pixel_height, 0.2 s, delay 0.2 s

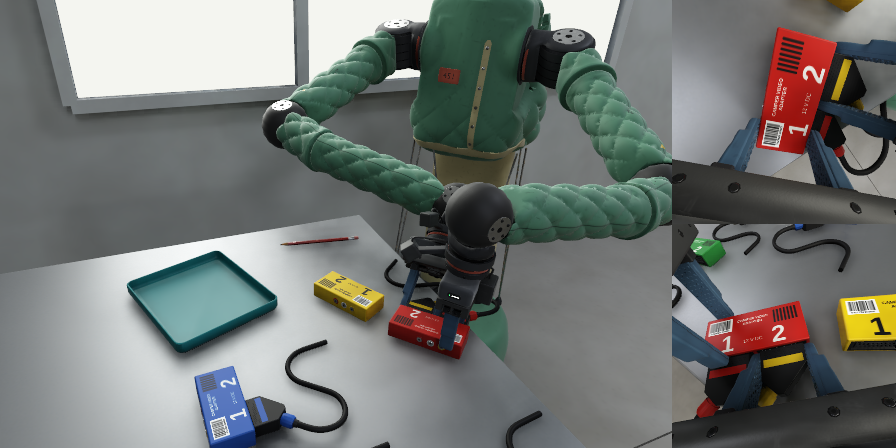R 153 506 658, -37 62 -69, -88 0 47, 46. L 193 490 588, -2 100 7, 47 -5 88, 54. Camera 524, 1 46 89, 100 -2 0

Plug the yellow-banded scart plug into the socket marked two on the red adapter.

R419308018500500500515 L452328034500500500490
